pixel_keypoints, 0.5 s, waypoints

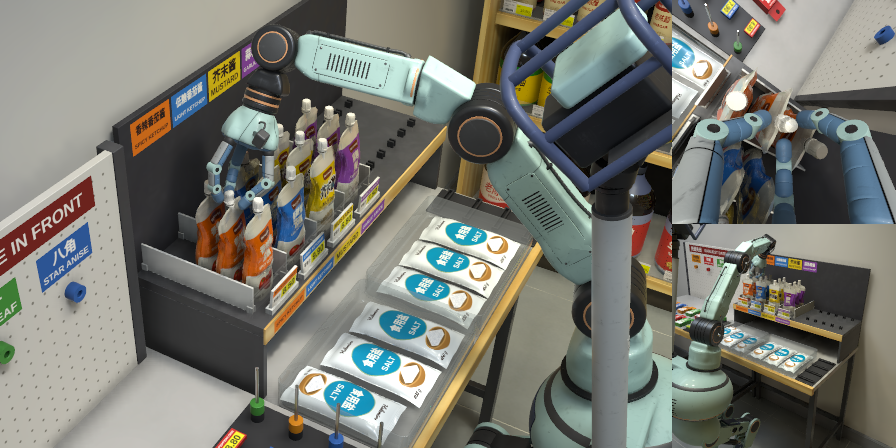R -173 -46 1497, -32 93 17, -91 -35 21, 30, tips 0 -23 147, 19 12 146, -20 11 146. Base. Camera 1214, 4 -80 -60

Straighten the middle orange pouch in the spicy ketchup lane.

R416374509406483509383469508i501500500m500500500 B500500500
